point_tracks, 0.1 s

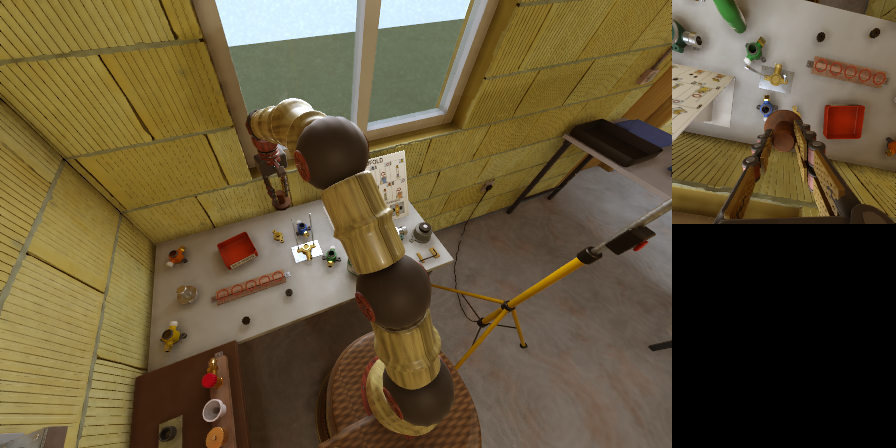R -208 -109 915, 0 61 79, -82 46 -35, 32. Base. Camera 945, 0 -61 -79
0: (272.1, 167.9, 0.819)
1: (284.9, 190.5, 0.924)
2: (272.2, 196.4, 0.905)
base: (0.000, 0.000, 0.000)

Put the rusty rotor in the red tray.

0: (258.5, 177.6, 0.828)
1: (268.5, 200.6, 0.927)
2: (263.7, 203.1, 0.920)
